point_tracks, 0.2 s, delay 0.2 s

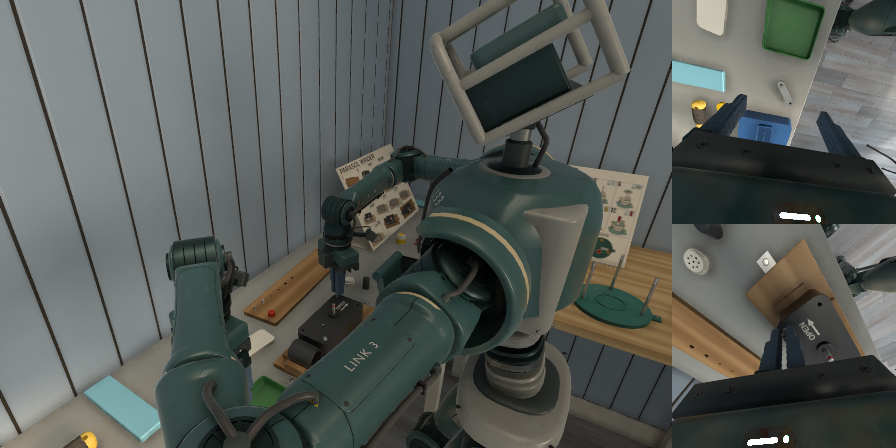R 4 159 959, 0 91 42, 55 35 -76, 8. L -178 237 584, 0 90 43, 85 23 -48, 99. Base. Camera 1494, 1 -90 -43
0: (336.8, 244.3, 0.909)
1: (333.5, 284.4, 0.970)
2: (339.7, 289.8, 0.949)
10: (206.1, 316.4, 0.532)
11: (246.2, 397.7, 0.555)
12: (190.9, 364.1, 0.612)
base: (0.000, 0.000, 0.000)

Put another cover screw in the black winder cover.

0: (336.8, 245.0, 0.908)
1: (334.3, 285.9, 0.966)
2: (338.8, 289.8, 0.951)
10: (206.1, 316.5, 0.532)
11: (246.2, 397.8, 0.555)
12: (190.9, 364.2, 0.612)
